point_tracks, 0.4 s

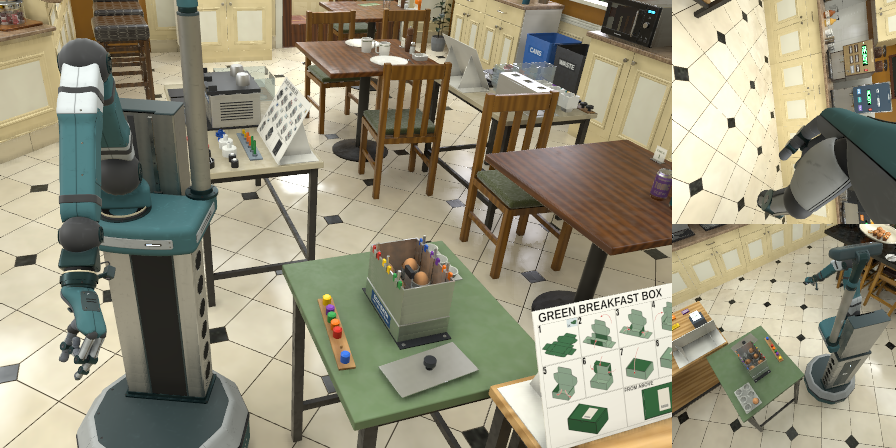R -480 255 1063, -42 90 9, 70 39 -59, 27, tips 15 17 124, 15 76 125, 6 43 74. Base. Camera 1033, 5 -86 -51
0: (97.3, 304.3, 1.053)
1: (66.1, 356.2, 1.077)
2: (77.3, 369.8, 1.049)
3: (0.015, 0.017, 0.124)
4: (0.015, 0.076, 0.125)
5: (0.006, 0.043, 0.074)
base: (0.000, 0.000, 0.000)

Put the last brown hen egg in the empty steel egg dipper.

0: (97.7, 304.3, 1.053)
1: (66.3, 356.0, 1.077)
2: (77.6, 369.8, 1.049)
3: (0.014, 0.017, 0.124)
4: (0.015, 0.075, 0.125)
base: (0.120, 0.011, 0.188)
